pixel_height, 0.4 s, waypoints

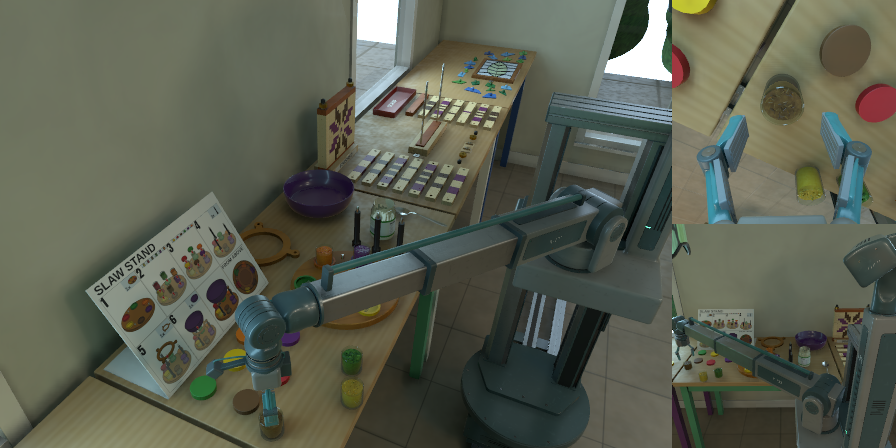R -128 877 629, 0 100 0, -19 0 98, 69. Base. Camera 971, 0 58 82, 100 0 0

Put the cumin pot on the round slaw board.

R270420037500500500500 B500500500
